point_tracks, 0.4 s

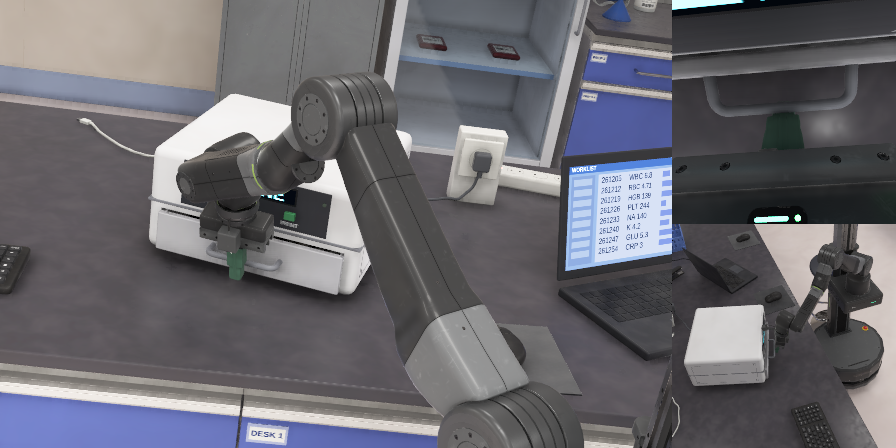R -165 78 1727, -6 77 63, 95 23 -19, 0. Camera 859, 14 -90 -42
0: (235.9, 213.5, 1.651)
1: (230.1, 268.3, 1.729)
2: (241.3, 271.2, 1.725)

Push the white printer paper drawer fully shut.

0: (233.8, 214.9, 1.639)
1: (227.9, 269.7, 1.718)
2: (239.5, 272.8, 1.714)
